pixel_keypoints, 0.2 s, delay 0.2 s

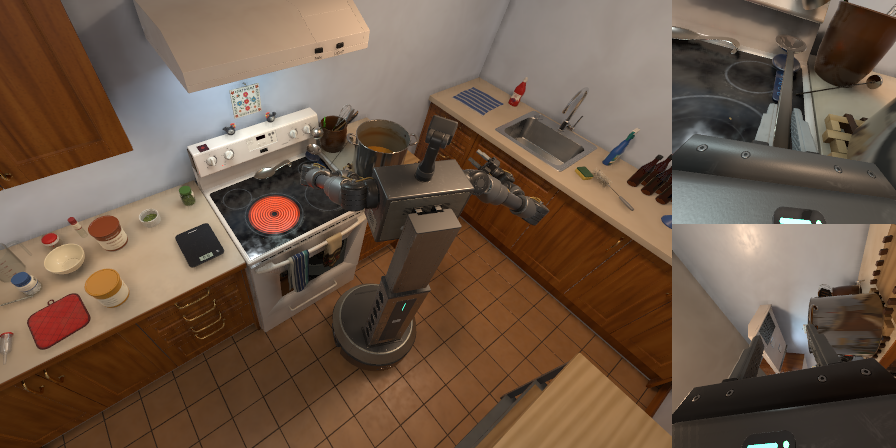R 751 -368 1824, -75 -65 5, -29 40 87, 60. L 5 -288 1949, -57 -42 70, 81 -42 41, 20. Base. Camera 2302, 7 -63 -78

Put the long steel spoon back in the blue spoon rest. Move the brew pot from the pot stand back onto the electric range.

R654419500 L510433507499422505496423509 B500500500
